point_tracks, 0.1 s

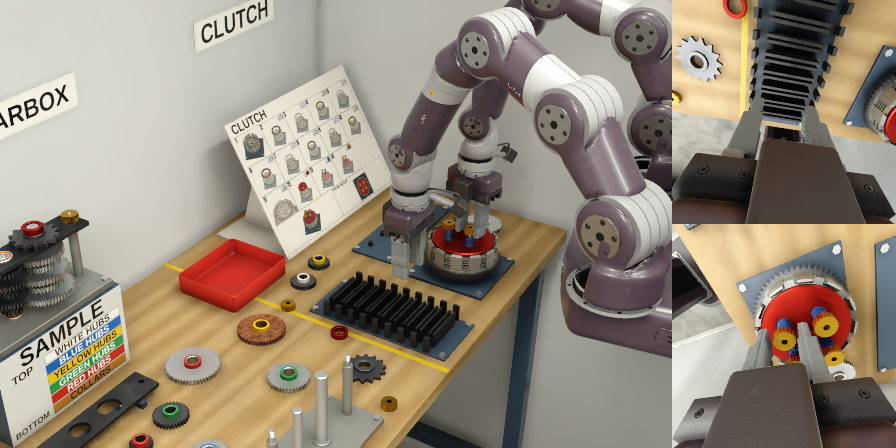R 259 6 1805, 0 87 49, -74 -33 59, 32. L 127 71 1655, 1 87 49, 54 -42 73, 45. Base. Camera 1019, 0 -87 -50
0: (474.2, 170.1, 1.747)
1: (480.6, 230.6, 1.790)
2: (458.6, 221.7, 1.821)
10: (409.2, 203.4, 1.596)
11: (415.7, 255.0, 1.679)
12: (398.1, 271.7, 1.631)
base: (0.000, 0.000, 0.000)

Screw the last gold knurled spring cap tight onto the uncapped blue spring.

0: (474.3, 170.1, 1.746)
1: (482.8, 227.6, 1.800)
2: (456.0, 224.3, 1.810)
10: (409.3, 203.4, 1.596)
11: (415.8, 255.0, 1.679)
12: (398.2, 271.6, 1.631)
